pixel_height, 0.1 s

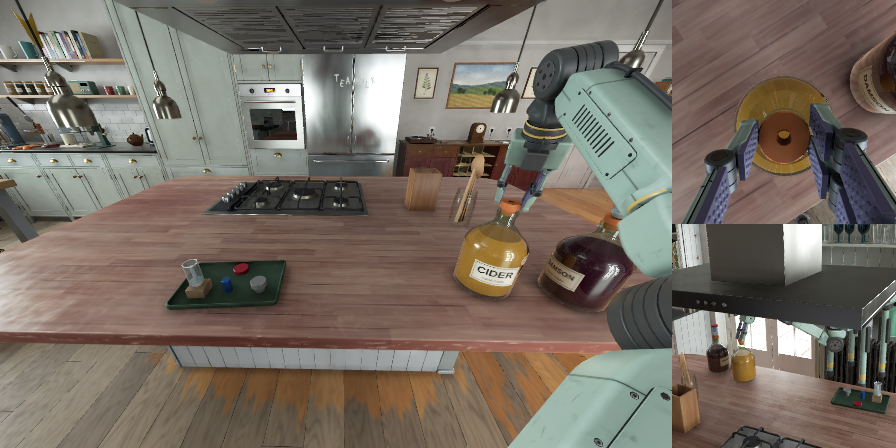R 406 187 481, 19 94 29, 83 0 -55, 38. Base. Head 21 28. Camera 442, 0 47 88, 100 0 0

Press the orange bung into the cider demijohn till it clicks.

R511199247500500500491 B500500500 E499500
